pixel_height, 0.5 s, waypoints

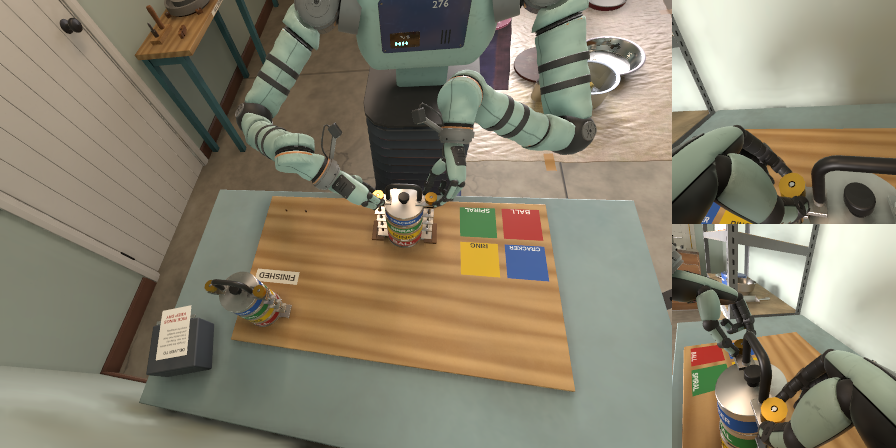R -24 593 392, 49 82 30, 52 0 -85, 12, tips 13 22 104, 12 56 106, 6 36 62. L 90 593 375, -53 82 -22, -39 0 92, 11, tips 13 -23 104, 13 -57 105, 5 -36 62. Base. Camera 775, -17 86 48, 98 19 0

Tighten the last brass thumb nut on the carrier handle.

R377194181500590502488t503525491i504474489m500500496 L431196181501590499489t502475490i504524490m500500496 B500500500
